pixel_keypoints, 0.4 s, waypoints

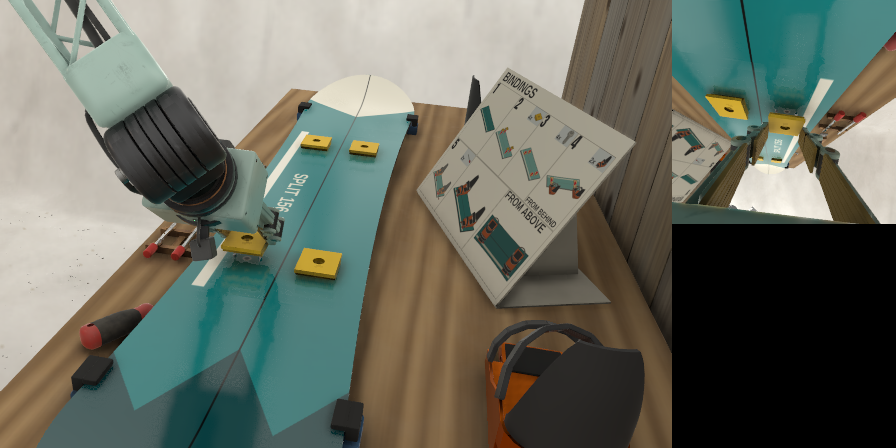R -132 6 914, 9 24 97, -98 -14 12, 59. Base. Camera 483, 7 -89 -46

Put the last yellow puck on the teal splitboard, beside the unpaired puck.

R390493512434527511388517510 B500500500
